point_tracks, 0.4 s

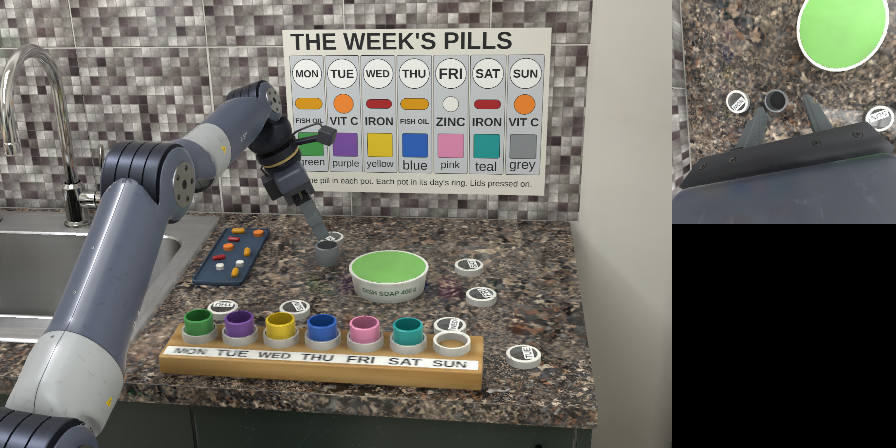R -30 0 1556, 43 80 42, 18 38 -91, 54. Base. Camera 1535, -4 -92 -39
0: (283.2, 162.1, 1.506)
1: (313.0, 214.7, 1.589)
2: (320.1, 231.8, 1.522)
base: (0.000, 0.000, 0.000)

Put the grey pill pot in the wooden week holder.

0: (281.0, 164.9, 1.524)
1: (310.1, 216.8, 1.608)
2: (317.5, 233.8, 1.541)
